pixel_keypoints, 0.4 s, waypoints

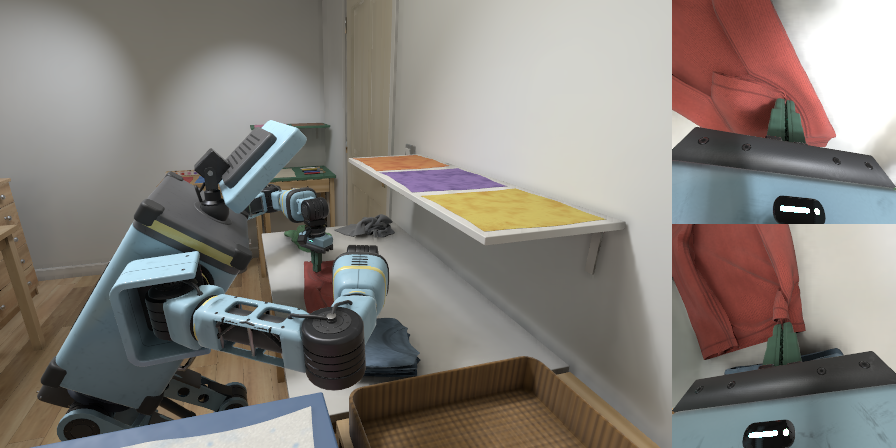R 76 220 1028, 7 66 75, 98 -17 5, 2. L -65 148 1295, 2 94 33, -77 -20 61, 2. Base. Camera 598, -1 -95 -33

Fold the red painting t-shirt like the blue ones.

R520594503519629503524628502 L477514506475561509481566503 B500500500
